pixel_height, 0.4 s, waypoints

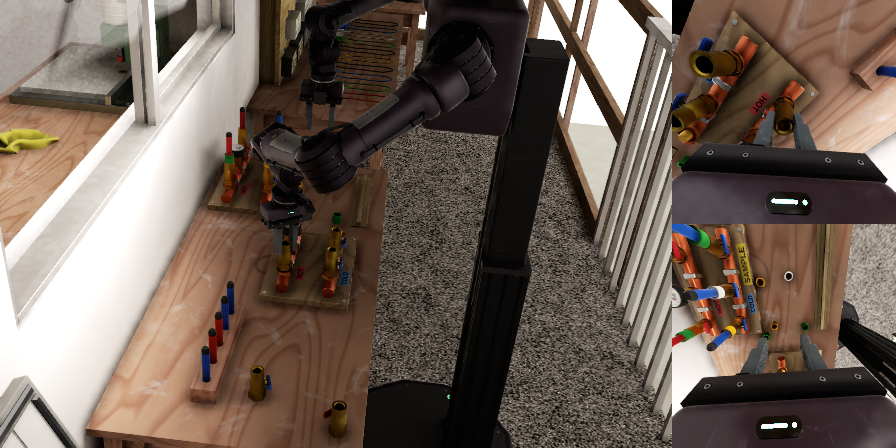R 8 841 1920, 0 100 0, 100 0 -10, 46. L -59 978 1518, 0 100 0, -87 0 -50, 26. Base. Camera 1097, 3 51 86, 100 -6 0

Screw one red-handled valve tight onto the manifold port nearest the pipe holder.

R319124256 L284246119500603500475 B500500500
